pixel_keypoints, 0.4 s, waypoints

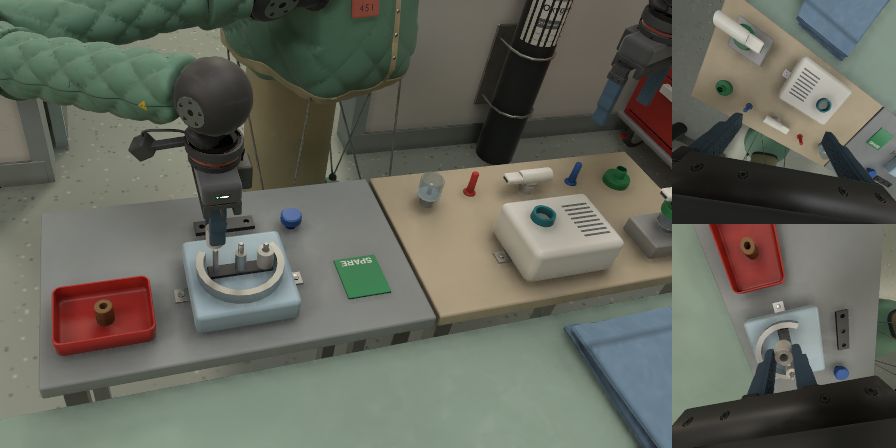R -162 6 872, -12 72 69, -30 -69 66, 23. L 445 -182 1001, -12 72 69, -79 34 -50, 110. Camera 752, 12 -72 -68

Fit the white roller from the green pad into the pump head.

R378404504380516512377500495 L821217501760339500808308500
